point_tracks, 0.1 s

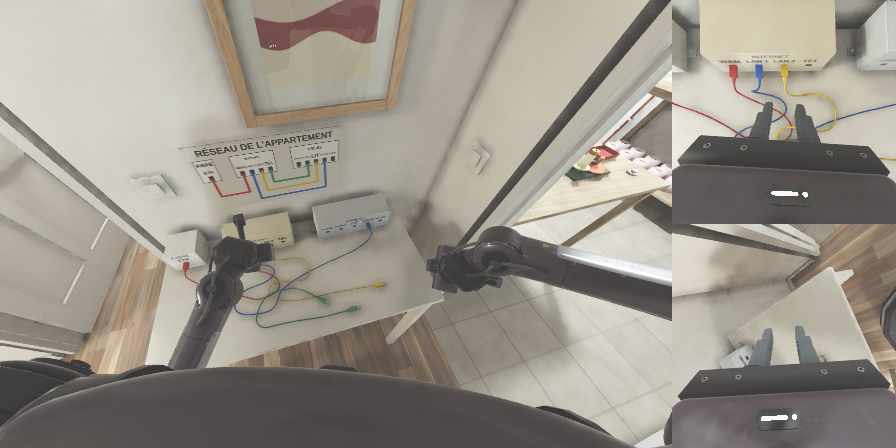R 293 128 653, 16 17 97, -21 97 -13, 30. L -229 94 679, -8 14 99, 99 -13 10, 30. Base. Head 5 52. Camera 739, 0 -61 -79
0: (449.2, 267.9, 0.537)
1: (436.5, 258.3, 0.657)
2: (434.0, 275.3, 0.650)
10: (247.6, 253.7, 0.561)
11: (267.9, 252.7, 0.682)
12: (251.2, 255.0, 0.677)
base: (0.000, 0.000, 0.000)
head: (0.087, 0.907)

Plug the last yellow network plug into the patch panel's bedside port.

0: (446.3, 266.6, 0.542)
1: (434.9, 259.0, 0.661)
2: (430.0, 275.1, 0.655)
10: (247.9, 253.5, 0.561)
11: (268.2, 252.5, 0.682)
12: (251.5, 254.8, 0.677)
head: (0.085, 0.907)
